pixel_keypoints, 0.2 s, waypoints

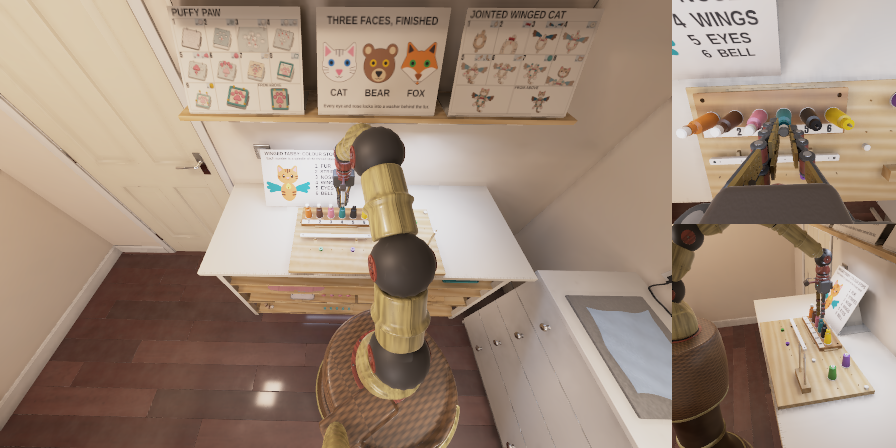R 33 -106 1076, 0 61 79, 100 1 -1, 15. Base. Camera 1812, 0 -60 -80

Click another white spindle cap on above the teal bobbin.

R506441509504468508507468508 B500500500
